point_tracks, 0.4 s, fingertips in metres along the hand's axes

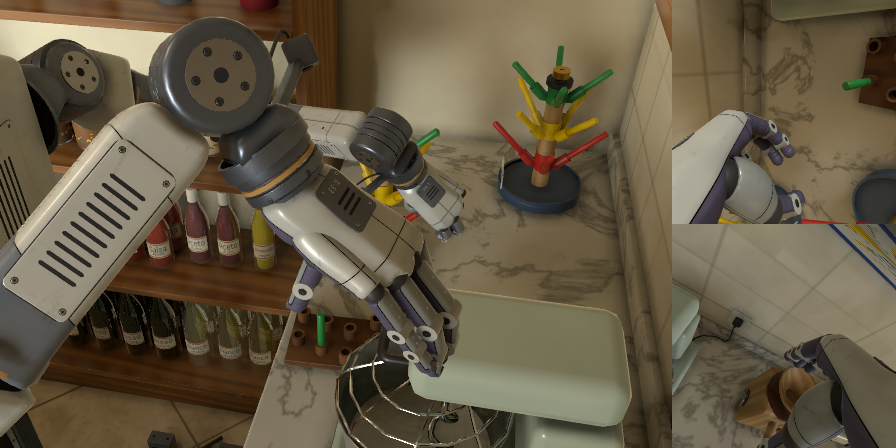R 25 73 566, 1 78 63, 93 22 -28, 96, tips 15 -12 123, 21 106 124, 4 106 125, -13 107 122, -28 104 102. L 155 -7 1195, 10 19 98, -78 -60 20, 35, tips 14 -22 124, 24 -72 125, 6 -72 125, -10 -41 66, -22 -39 59. Base. Camera 969, -1 -78 -63
0: (370.0, 192.6, 0.490)
1: (298.1, 298.3, 0.582)
2: (439.8, 336.5, 0.549)
3 thumb: (0.015, -0.012, 0.123)
4 index: (0.021, 0.106, 0.124)
5 middle: (0.004, 0.106, 0.125)
6 ring: (-0.013, 0.107, 0.122)
7 little: (-0.028, 0.104, 0.102)
10: (431.8, 202.8, 1.078)
11: (416.5, 209.0, 1.201)
12: (443.4, 228.9, 1.190)
13 thumb: (0.014, -0.022, 0.124)
14 index: (0.024, -0.072, 0.125)
15 middle: (0.006, -0.072, 0.125)
16 ring: (-0.010, -0.041, 0.066)
17 little: (-0.022, -0.039, 0.059)
base: (0.000, 0.000, 0.000)

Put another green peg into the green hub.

0: (370.3, 193.6, 0.490)
1: (298.4, 299.2, 0.582)
2: (440.2, 337.5, 0.549)
10: (404.7, 264.6, 1.072)
11: (409.1, 272.0, 1.192)
12: (437.7, 288.3, 1.169)
13 thumb: (0.014, -0.021, 0.124)
16 ring: (-0.010, -0.040, 0.066)
17 little: (-0.021, -0.039, 0.060)
